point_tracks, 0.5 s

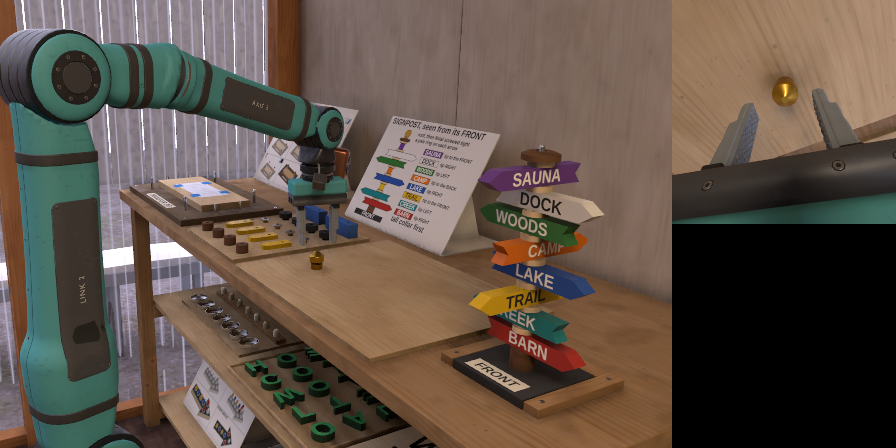R -38 28 1422, -1 97 25, -96 7 -28, 53. Camera 1288, 1 -97 -26
0: (316.5, 178.6, 1.391)
1: (333.8, 235.3, 1.432)
2: (299.0, 238.0, 1.411)

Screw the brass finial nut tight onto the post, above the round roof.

0: (316.3, 180.7, 1.394)
1: (333.3, 237.2, 1.435)
2: (298.6, 239.8, 1.415)
